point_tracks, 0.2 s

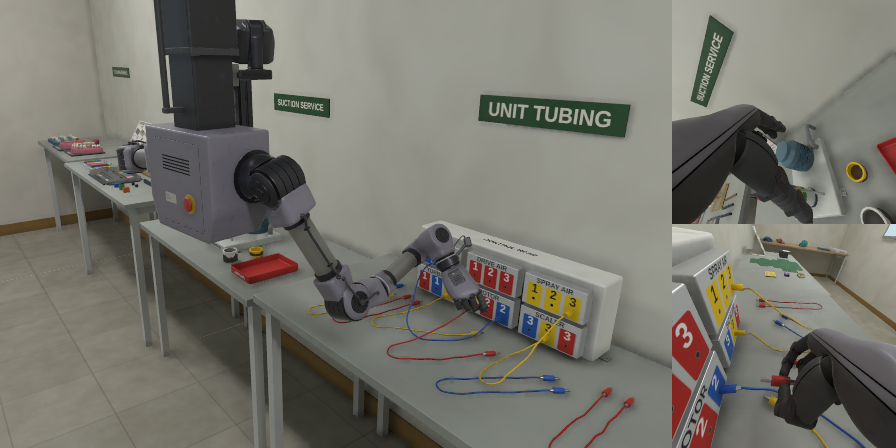R 385 233 1400, 39 81 44, 22 38 -90, 2, tips 14 34 108, 22 57 109, 5 45 63, -12 43 56, -28 39 51. L -346 -185 1976, -19 80 57, -59 37 -72, 96, tips 15 12 123, 26 -105 124, 5 -106 125, -16 -106 122, -40 -102 103. Base. Camera 730, 1 -95 -31
0: (463.7, 274.9, 1.347)
1: (474.2, 306.6, 1.409)
2: (477.9, 310.7, 1.390)
3: (0.014, 0.034, 0.108)
4: (0.022, 0.057, 0.109)
5: (0.005, 0.045, 0.063)
6: (-0.012, 0.043, 0.056)
7: (-0.028, 0.039, 0.051)
10: (248.1, 147.5, 1.908)
11: (234.2, 179.7, 1.935)
12: (255.8, 170.5, 2.018)
13: (0.015, 0.012, 0.123)
14: (0.026, -0.105, 0.124)
15: (0.005, -0.106, 0.125)
16: (-0.016, -0.106, 0.122)
17: (-0.040, -0.102, 0.103)
base: (0.000, 0.000, 0.000)

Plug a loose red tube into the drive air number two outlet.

0: (465.6, 260.7, 1.361)
1: (474.3, 291.4, 1.429)
2: (478.6, 294.9, 1.412)
3: (0.016, 0.039, 0.106)
4: (0.022, 0.053, 0.107)
6: (-0.012, 0.042, 0.056)
7: (-0.027, 0.039, 0.051)
10: (248.2, 147.5, 1.908)
11: (234.3, 179.7, 1.935)
12: (255.9, 170.5, 2.018)
